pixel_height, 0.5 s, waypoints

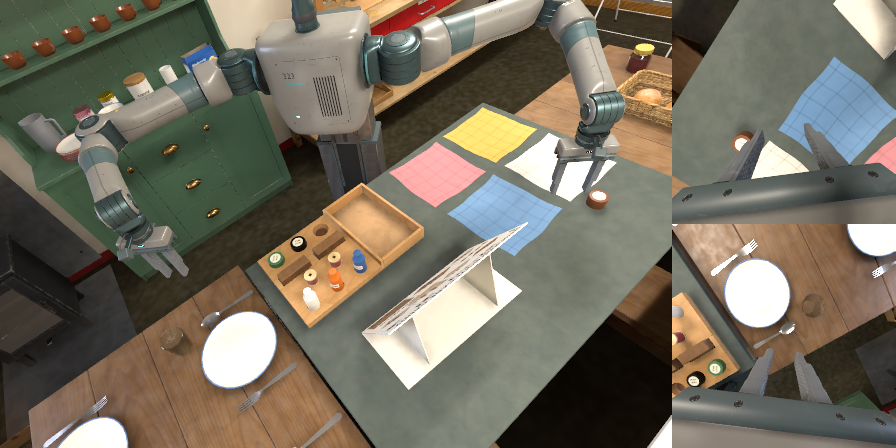R -606 767 564, 0 100 -1, -100 0 2, 41. L 519 853 762, -1 100 -1, -100 -1 10, 73. Base. Camera 985, -15 75 65, 98 19 0

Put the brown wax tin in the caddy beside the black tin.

R174270218 L599181102500482499503 B500500500
